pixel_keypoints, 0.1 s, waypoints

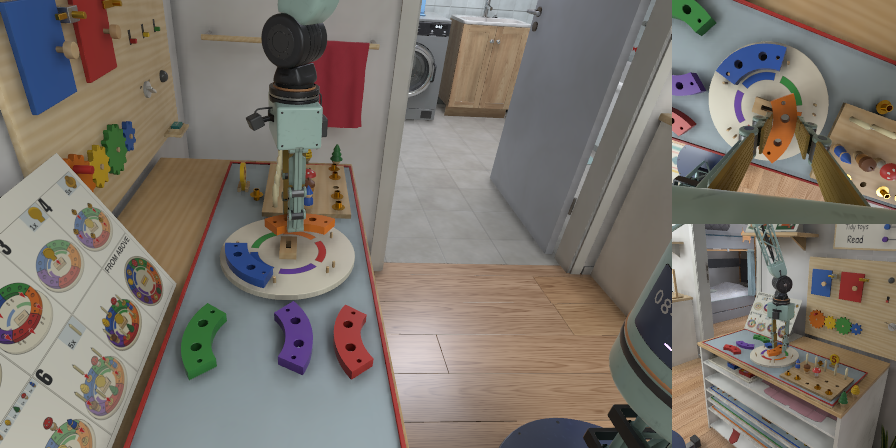R -89 -21 913, -6 86 51, -25 -51 82, 44. Base. Camera 557, 6 -85 -52

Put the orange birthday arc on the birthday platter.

R462388550460475554464457544 B500500500
